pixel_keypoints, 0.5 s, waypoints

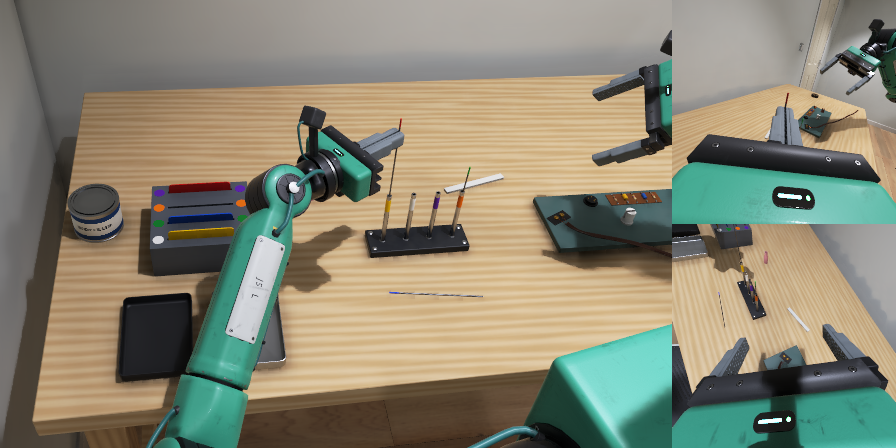R 395 -147 1066, -69 23 68, 17 -87 47, 110. L 83 -124 1045, 76 -41 50, 64 56 -52, 1. Camera 864, 6 -72 -70

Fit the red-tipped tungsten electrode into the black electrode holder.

R845309500764405500764300500 L491454531556411530548402528
